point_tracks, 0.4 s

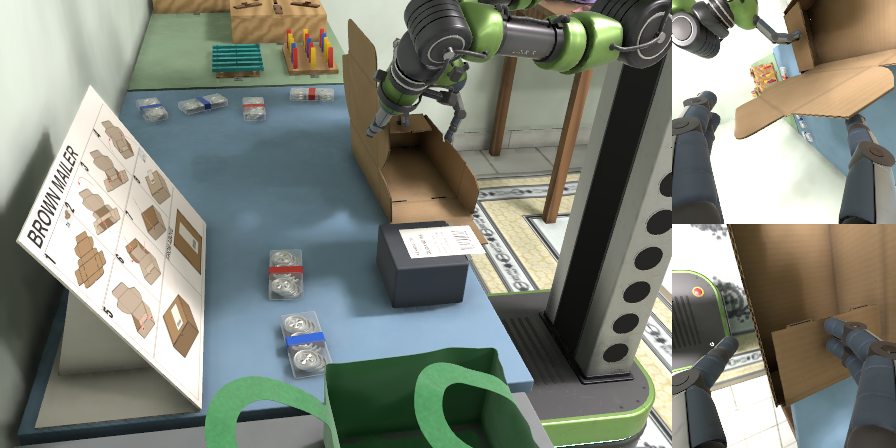R 186 -201 1324, -33 92 19, -92 -28 -27, 89, tips 0 -56 145, 12 48 147, -12 51 146. L 86 -223 1056, -9 -15 98, -35 93 11, 126, tips 0 74 146, 12 -74 147, -12 -74 146. Base. Camera 1416, 2 -84 -54
0: (445.9, 69.6, 1.301)
1: (447.7, 134.0, 1.339)
2: (401.1, 117.2, 1.309)
3: (0.000, -0.056, 0.145)
4: (0.012, 0.048, 0.147)
5: (-0.012, 0.051, 0.146)
10: (401.2, 83.7, 0.938)
11: (371.4, 129.9, 1.064)
12: (403.6, 45.7, 1.048)
13: (0.000, 0.074, 0.146)
14: (0.012, -0.074, 0.147)
15: (-0.012, -0.074, 0.146)
base: (0.000, 0.000, 0.000)

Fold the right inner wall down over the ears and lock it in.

0: (445.6, 69.6, 1.305)
1: (431.6, 127.8, 1.344)
2: (416.4, 122.8, 1.325)
3: (0.000, -0.014, 0.139)
4: (0.012, 0.019, 0.143)
5: (-0.012, 0.019, 0.142)
10: (425.6, 96.8, 0.931)
11: (394.7, 166.5, 1.030)
12: (412.0, 85.0, 1.064)
13: (0.000, 0.075, 0.145)
